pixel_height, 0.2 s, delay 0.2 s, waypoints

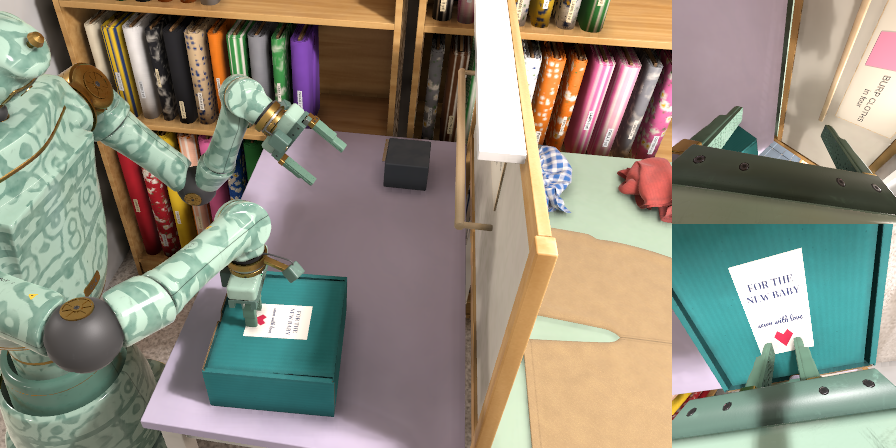R -147 828 694, 0 100 -1, -10 -1 -99, 28. L -23 706 984, 77 55 -30, 52 -83 -19, 110. Base. Camera 944, 0 66 75, 100 0 0

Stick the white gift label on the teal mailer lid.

R253314111500501499500 L323162237500499499500 B500501500
